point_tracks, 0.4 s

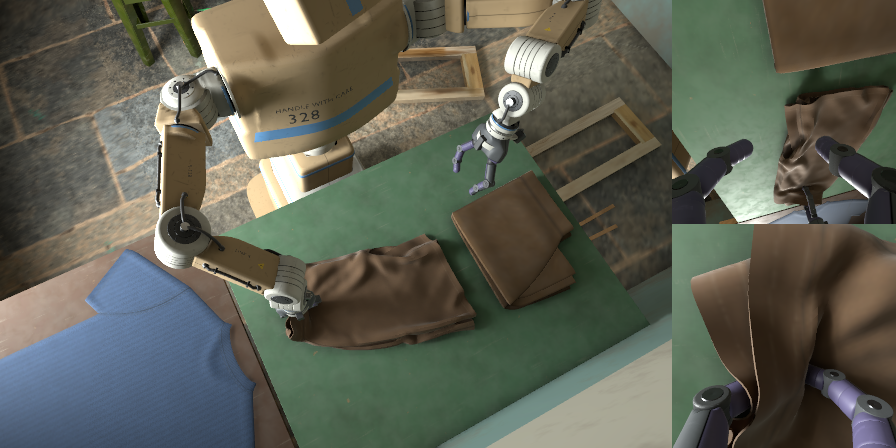R -89 213 1134, 2 31 95, 93 -35 9, 7, tips 0 -4 143, 0 20 144. L 301 -106 1056, -24 59 77, 39 78 -48, 53, tips 0 35 146, 0 -34 147. Base. Camera 1159, 1 -33 -94
0: (294.0, 301.1, 1.020)
1: (294.1, 310.2, 1.133)
2: (304.2, 306.3, 1.136)
3: (0.000, -0.004, 0.143)
4: (0.000, 0.020, 0.144)
10: (490.8, 139.4, 0.963)
11: (473.2, 189.1, 1.038)
12: (456.7, 166.0, 1.073)
13: (0.000, 0.035, 0.146)
14: (0.000, -0.034, 0.147)
base: (0.000, 0.000, 0.000)

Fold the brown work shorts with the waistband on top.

0: (293.6, 301.2, 1.024)
1: (294.8, 309.8, 1.137)
2: (302.3, 306.9, 1.139)
3: (0.000, 0.015, 0.132)
4: (0.000, -0.011, 0.129)
10: (490.7, 139.3, 0.963)
11: (473.2, 189.0, 1.038)
12: (456.6, 165.8, 1.073)
14: (0.000, -0.035, 0.147)
